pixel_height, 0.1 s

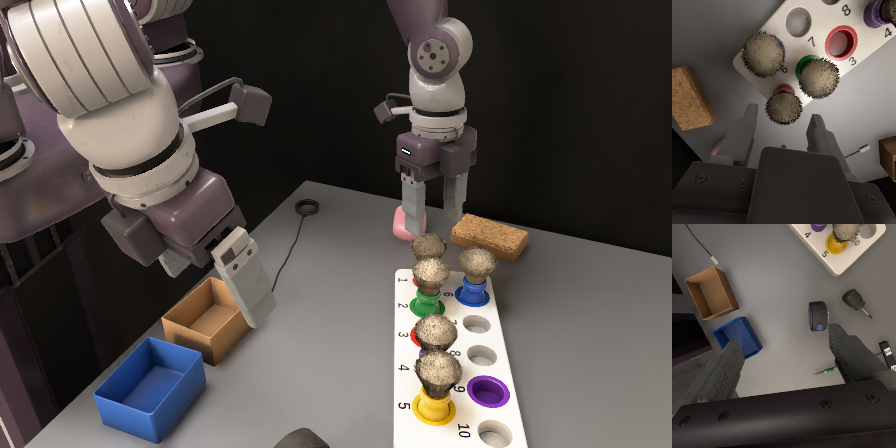R -103 303 394, 19 95 25, 77 1 -63, 94. L 131 409 670, 4 100 -6, -85 0 -53, 57. Camera 545, 0 53 85, 100 0 0

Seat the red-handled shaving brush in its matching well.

R215280242500500500500 L430219132502503501500
